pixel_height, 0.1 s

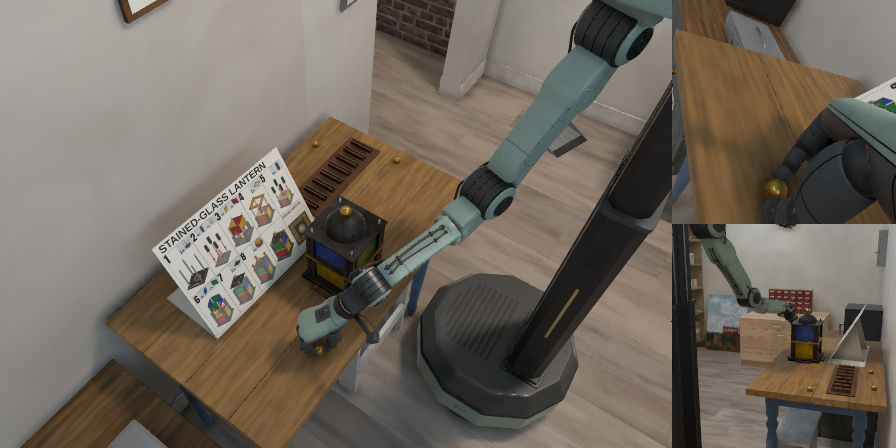R -37 1265 591, 0 100 0, -99 0 -15, 9, tips 19 35 148, 21 74 150, 8 53 82, -13 49 73. Base. Camera 1285, 0 79 61, 100 -1 0

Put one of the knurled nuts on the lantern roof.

R317346026500500500491t501512497i501489497m500500496r500501497 B500500500
